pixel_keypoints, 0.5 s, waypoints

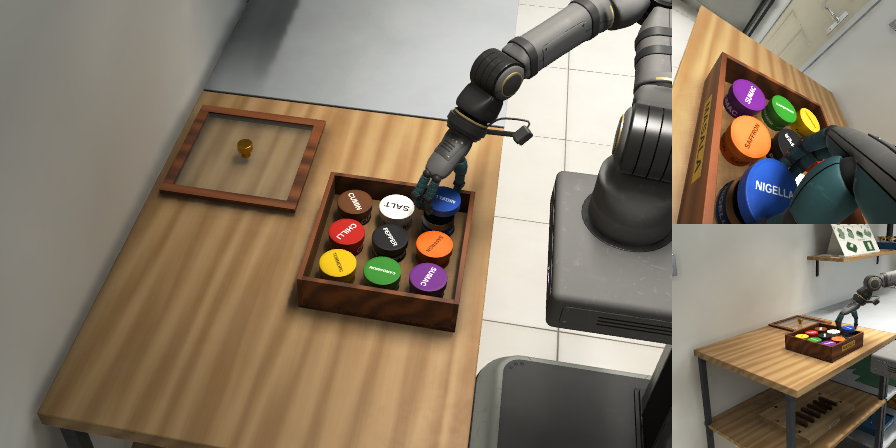R 168 -40 1402, 1 70 72, -79 44 -43, 50, tips 13 5 105, 17 68 105, 3 67 105. Base. Camera 1887, -1 -70 -72

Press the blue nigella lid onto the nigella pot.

R599394503611461502586486509t501521498i500486498m500492498 B500500500
